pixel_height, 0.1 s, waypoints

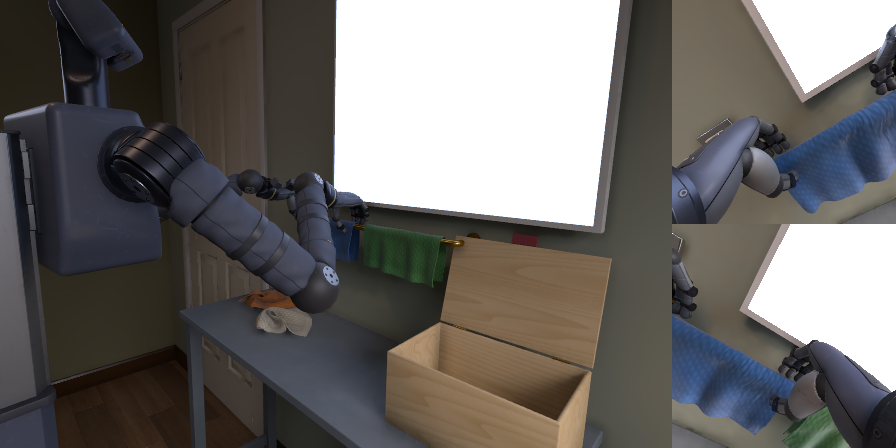R 42 171 1097, 26 86 43, 65 -49 59, 35, tips 15 22 124, 21 72 125, 4 71 125, -13 72 122, -27 75 110. L -88 171 1239, 45 86 22, -64 49 -59, 34, tips 15 -22 124, 21 -71 125, 4 -72 125, -12 -72 122, -28 -75 109. Camera 506, 0 15 99, 100 -1 0

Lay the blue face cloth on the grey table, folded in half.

R349223335500501500499t500500500i500500500m500500500r500496500l500496500 L307216335500499501501t500500500m500499500r500504500l500504500
